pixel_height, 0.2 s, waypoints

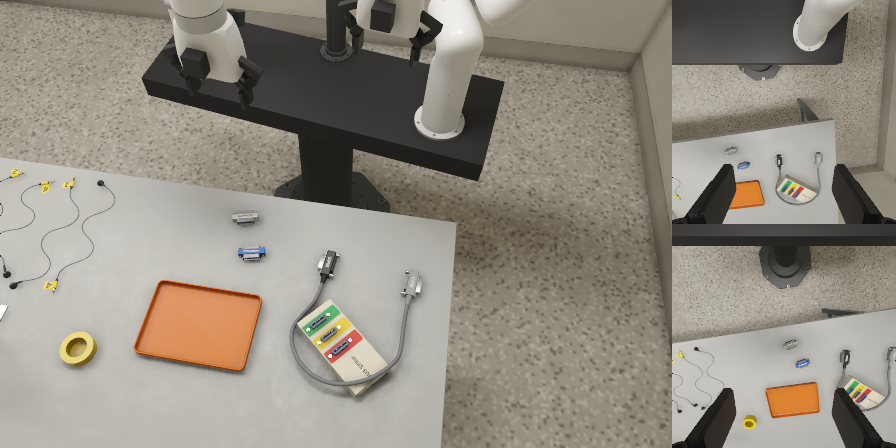R -200 674 683, 0 100 0, 95 0 -33, 89. L 82 639 743, 0 100 0, 95 0 -33, 89. Camera 987, 0 85 53, 100 0 0

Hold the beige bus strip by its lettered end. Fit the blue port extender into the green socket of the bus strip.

R219091313500500500496
